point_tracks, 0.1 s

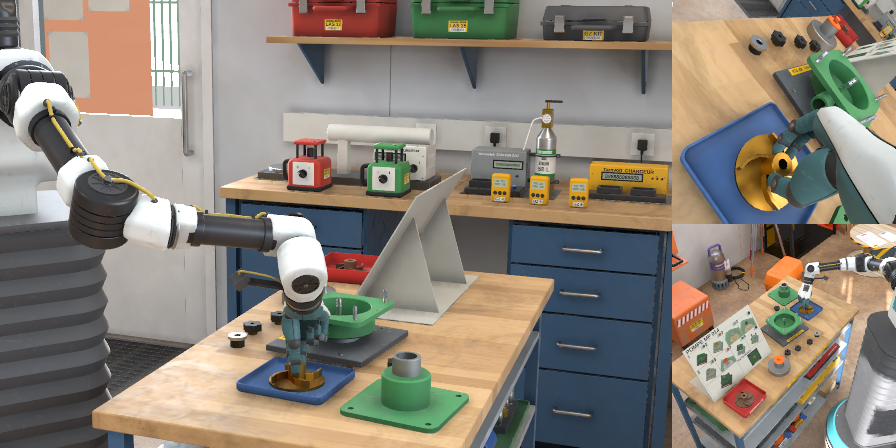R -68 237 1688, -1 98 20, 1 -20 98, 21, tips 15 29 124, 24 63 125, 6 66 125, -10 40 58, -21 41 53. Base. Camera 615, 1 -98 -20
0: (295.2, 294.2, 1.663)
1: (294.5, 366.4, 1.668)
2: (295.7, 358.2, 1.708)
3: (0.015, 0.029, 0.124)
4: (0.024, 0.063, 0.125)
5: (0.006, 0.066, 0.125)
6: (-0.010, 0.040, 0.058)
7: (-0.021, 0.041, 0.053)
base: (0.000, 0.000, 0.000)

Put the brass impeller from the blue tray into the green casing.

0: (295.3, 294.1, 1.663)
1: (294.8, 364.8, 1.675)
2: (295.6, 359.6, 1.700)
3: (0.016, 0.049, 0.117)
4: (0.022, 0.055, 0.122)
5: (0.006, 0.056, 0.121)
6: (-0.010, 0.042, 0.057)
7: (-0.021, 0.041, 0.052)
